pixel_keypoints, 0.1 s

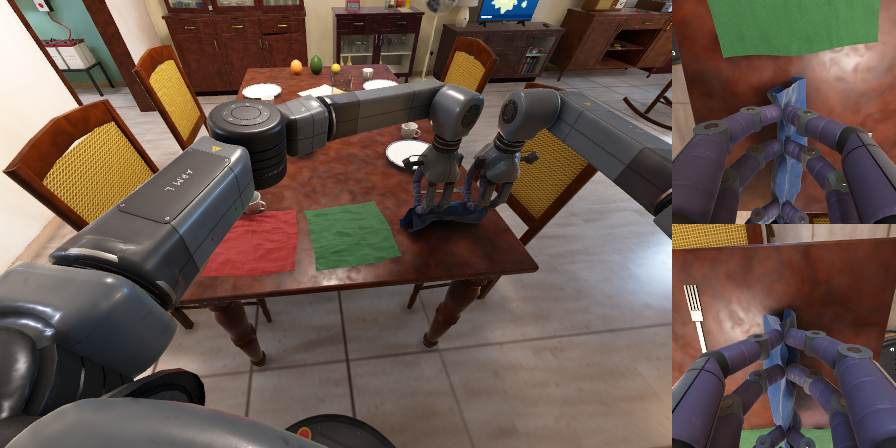R 398 -66 756, 2 63 78, 10 77 -63, 0, tips 22 -9 176, 22 10 176, -22 10 176, -22 -8 176. L 251 -55 747, 0 69 72, -11 -72 68, 0, tips 22 6 176, 22 -12 176, -22 -10 177, -22 9 177. Camera 1374, 0 -69 -72

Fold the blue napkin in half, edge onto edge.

R659432497639477496643485495t500509496i500486494m500484493r500516493 L602435493589483494592491494t500490496i500515494m500517492r500483492
